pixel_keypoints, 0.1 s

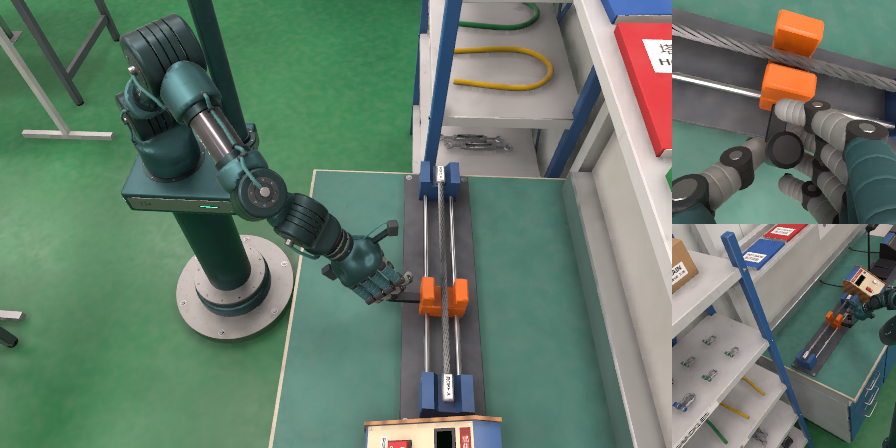R 112 115 967, 69 48 53, 8 68 -73, 16, tips 0 -22 143, 35 2 142, 12 12 146, -12 11 146, -35 2 142. Camera 975, -5 -58 -81

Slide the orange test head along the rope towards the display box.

R512583465554615462556628473t500524489i500499500m500489496r500484494l500499500
